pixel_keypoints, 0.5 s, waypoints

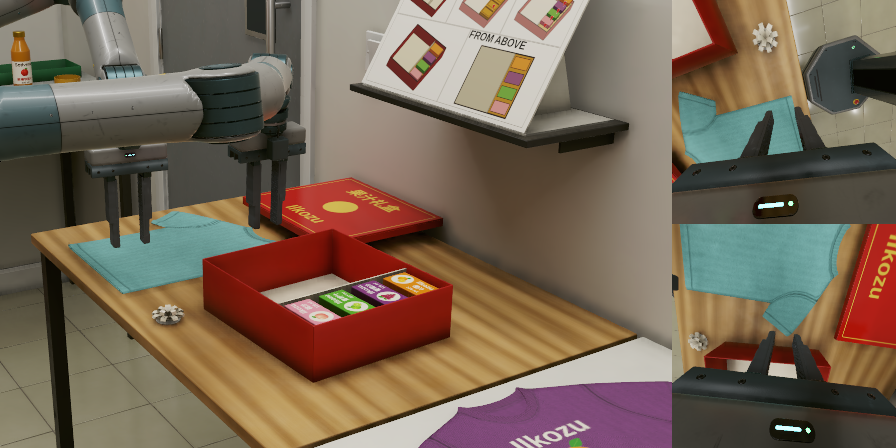R -125 -10 1825, -5 93 38, 83 -17 53, 33. L -352 23 1767, -2 94 33, -89 13 -43, 40. Base. Camera 714, 2 -94 -33

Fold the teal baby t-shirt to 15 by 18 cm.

R428443516415542513441535513 L295464506284567505314558507 B500500500
